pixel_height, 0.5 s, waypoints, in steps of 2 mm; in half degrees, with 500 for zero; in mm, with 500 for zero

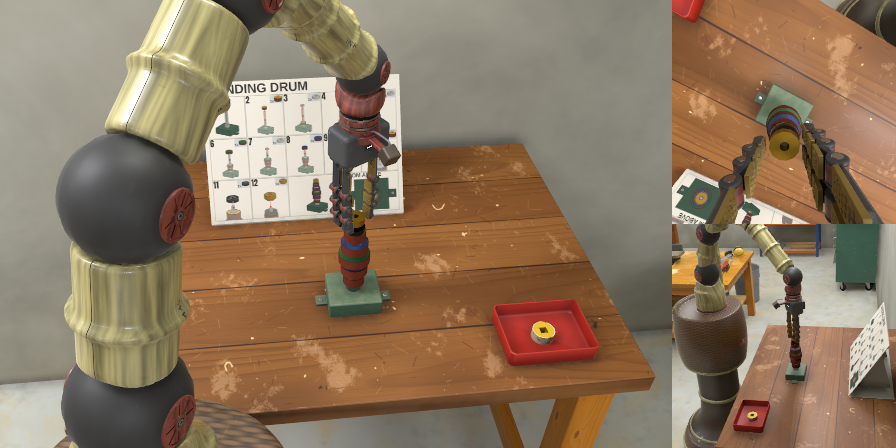R 41 769 956, 0 100 0, -80 0 -60, 41. Camera 1783, 1 64 77, 100 -1 0

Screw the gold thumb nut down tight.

R355212507500378500500
